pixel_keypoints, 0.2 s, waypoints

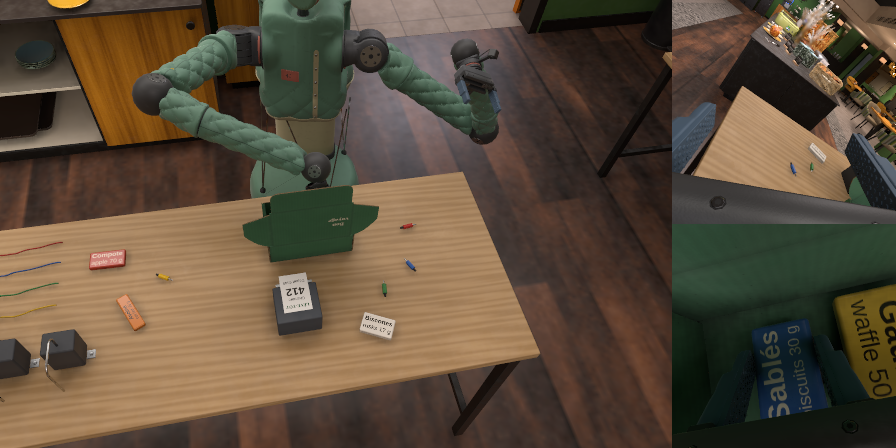R -44 29 1692, 7 92 39, -98 14 -15, 50. L 429 -353 1653, 13 86 -49, -87 -13 -47, 110. Base. Camera 1423, 4 -58 -81

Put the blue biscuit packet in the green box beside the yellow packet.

R481460503498513504471519502 L634275500627312500660327500 B500500500
